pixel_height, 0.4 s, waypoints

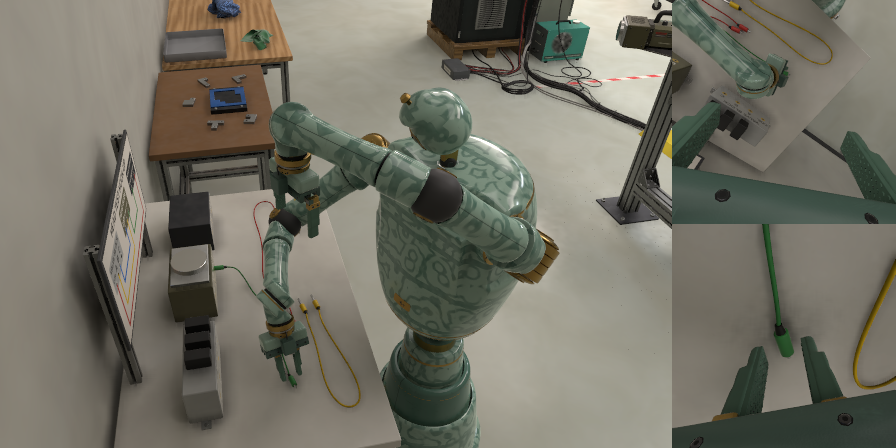R -116 1147 890, 15 94 -30, 90 0 44, 32. L -82 682 919, 0 100 0, 59 0 -80, 110. Base. Camera 1180, 0 61 79, 100 0 0

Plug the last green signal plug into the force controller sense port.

R291376017500499500500 L295215497 B500500500
